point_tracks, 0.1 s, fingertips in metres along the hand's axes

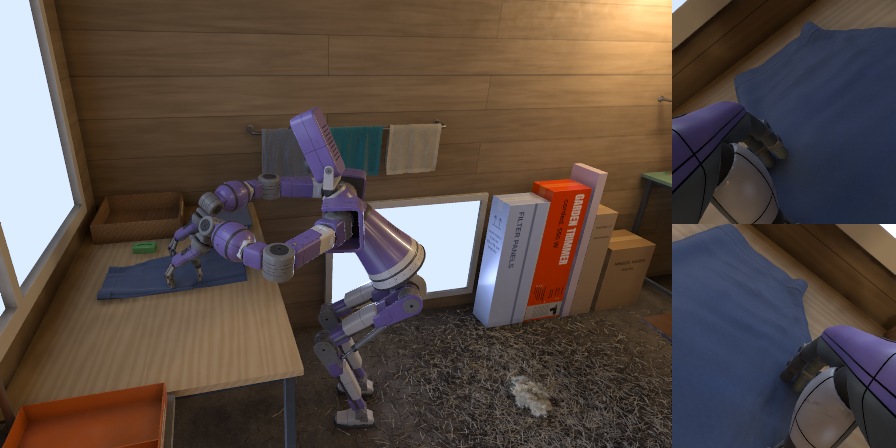R -563 119 1720, -3 92 40, -96 9 -25, 70, tips 15 4 124, 21 89 125, 4 89 125, -12 90 121. L -514 193 1559, -3 92 40, 96 -9 26, 70, tips 15 -4 125, 21 -90 126, 4 -89 126, -12 -89 122. Base. Camera 837, 2 -92 -40
0: (182.7, 225.6, 1.672)
1: (198.5, 253.4, 1.731)
2: (173.7, 255.8, 1.709)
3 thumb: (0.015, 0.004, 0.124)
4 index: (0.021, 0.089, 0.125)
5 middle: (0.004, 0.089, 0.125)
6 ring: (-0.012, 0.090, 0.121)
10: (181.2, 248.0, 1.511)
11: (198.8, 277.7, 1.570)
12: (171.3, 280.8, 1.547)
13 thumb: (0.015, -0.004, 0.125)
14 index: (0.021, -0.090, 0.126)
15 middle: (0.004, -0.089, 0.126)
16 ring: (-0.012, -0.089, 0.122)
base: (0.000, 0.000, 0.000)

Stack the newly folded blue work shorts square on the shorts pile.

0: (182.9, 226.7, 1.673)
1: (198.7, 254.4, 1.733)
2: (173.8, 256.8, 1.710)
4 index: (0.021, 0.090, 0.125)
5 middle: (0.004, 0.088, 0.125)
10: (181.4, 249.1, 1.512)
11: (199.0, 278.7, 1.572)
12: (171.4, 281.9, 1.549)
16 ring: (-0.012, -0.090, 0.122)
